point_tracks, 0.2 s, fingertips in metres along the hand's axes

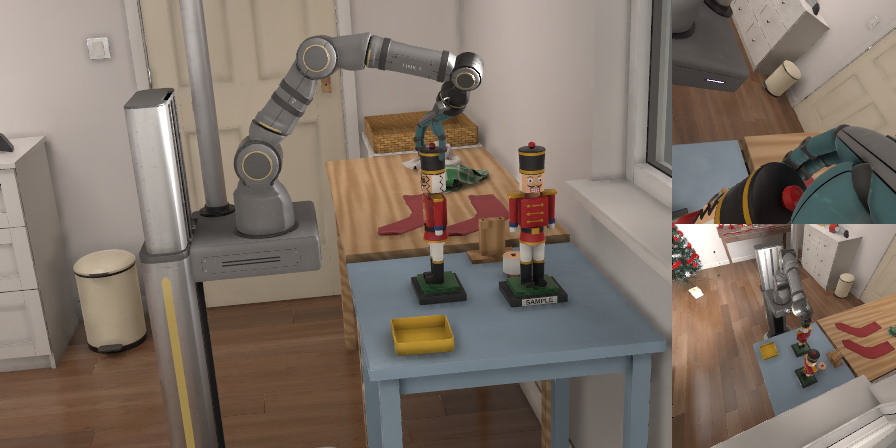R 215 -159 1922, 8 94 32, -60 -21 77, 49, tips 13 9 105, 18 71 105, 3 71 105. Base. Camera 822, -8 -94 -32
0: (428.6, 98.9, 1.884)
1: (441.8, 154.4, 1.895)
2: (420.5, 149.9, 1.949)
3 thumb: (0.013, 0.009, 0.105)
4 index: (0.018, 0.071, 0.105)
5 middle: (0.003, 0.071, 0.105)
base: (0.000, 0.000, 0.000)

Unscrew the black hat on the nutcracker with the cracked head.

0: (429.1, 98.4, 1.883)
1: (439.6, 153.6, 1.899)
2: (423.2, 149.5, 1.944)
4 index: (0.018, 0.071, 0.106)
